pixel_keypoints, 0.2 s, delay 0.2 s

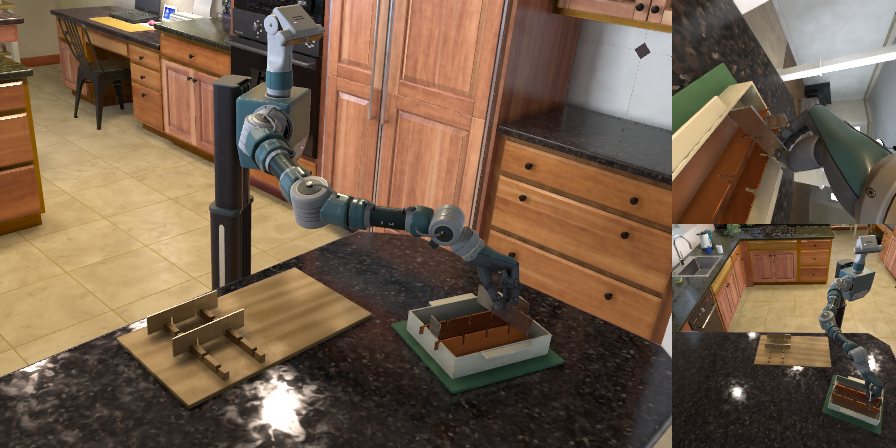R 374 176 1524, 22 97 -9, 91 -17 37, 0, tips 15 39 124, 24 52 125, 6 53 126, -10 42 57, -22 41 52. Base. Camera 1804, 6 -90 -43

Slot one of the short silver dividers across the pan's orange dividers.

R654547499662628503669625503t500508498i499496498m500496498r500500500l500500500 B500500500
